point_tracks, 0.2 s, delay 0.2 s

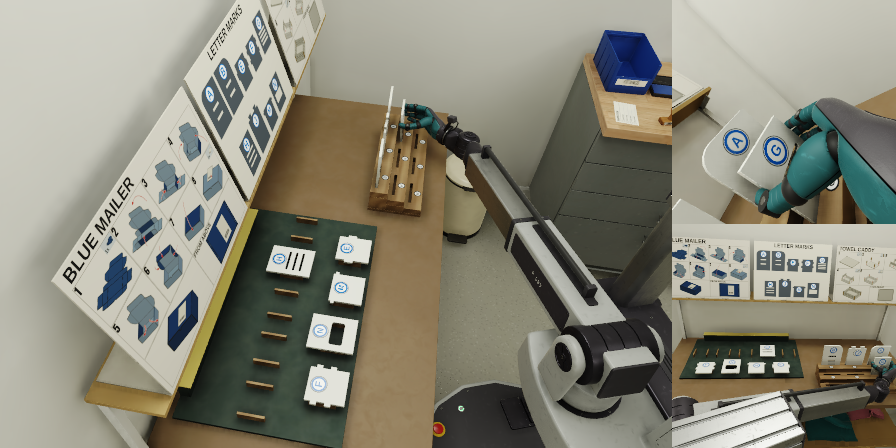R 221 -349 1681, -98 -8 15, 16 -74 65, 84, tips 16 0 122, 21 100 120, 4 99 122, -12 99 120, -28 95 102. Base. Camera 1139, 3 -67 -75
0: (440.6, 117.4, 1.663)
1: (401.9, 125.5, 1.647)
2: (404.3, 106.0, 1.715)
3: (0.016, 0.000, 0.122)
4: (0.021, 0.100, 0.120)
5: (0.004, 0.099, 0.122)
6: (-0.012, 0.099, 0.120)
7: (-0.028, 0.095, 0.102)
base: (0.000, 0.000, 0.000)

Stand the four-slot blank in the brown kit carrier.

0: (441.8, 122.3, 1.675)
1: (403.7, 126.5, 1.658)
2: (406.0, 109.6, 1.717)
3: (0.016, 0.001, 0.122)
4: (0.021, 0.100, 0.119)
5: (0.004, 0.098, 0.122)
